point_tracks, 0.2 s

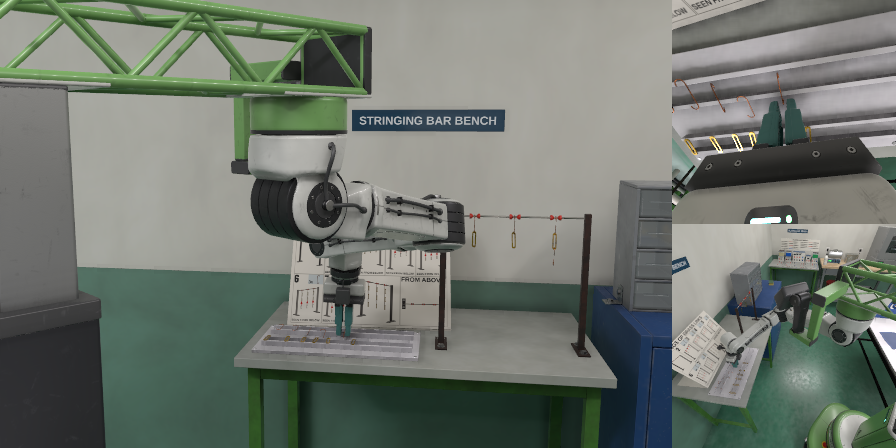R 18 252 1620, -2 98 22, 99 5 -12, 10. Base. Camera 1337, 0 -99 -14
0: (343.8, 280.4, 1.594)
1: (336.3, 328.0, 1.622)
2: (349.0, 328.8, 1.619)
base: (0.000, 0.000, 0.000)

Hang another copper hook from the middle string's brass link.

0: (344.2, 283.0, 1.596)
1: (336.5, 330.4, 1.624)
2: (349.1, 331.3, 1.621)
